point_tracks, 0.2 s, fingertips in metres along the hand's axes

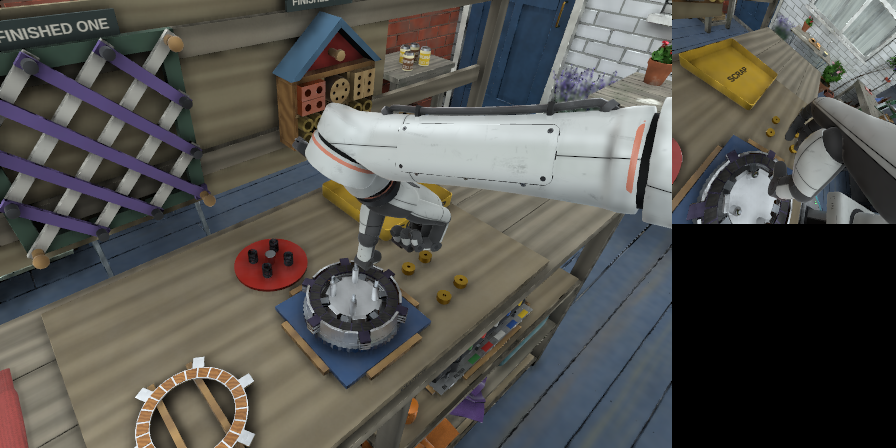R 92 53 712, -5 79 61, 77 -36 53, 27, tips 23 32 155, 23 100 157, 9 62 105, -14 57 93, -30 56 84. Base. Camera 614, 3 -78 -63
0: (398.1, 196.5, 0.639)
1: (378.5, 259.4, 0.700)
2: (397.7, 248.5, 0.725)
3 thumb: (0.023, 0.032, 0.155)
4 index: (0.023, 0.100, 0.157)
5 middle: (0.009, 0.062, 0.105)
6 ring: (-0.014, 0.057, 0.093)
7 little: (-0.030, 0.056, 0.084)
base: (0.000, 0.000, 0.000)

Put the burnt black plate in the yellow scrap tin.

0: (397.9, 197.3, 0.639)
1: (378.2, 260.0, 0.701)
2: (397.4, 249.2, 0.725)
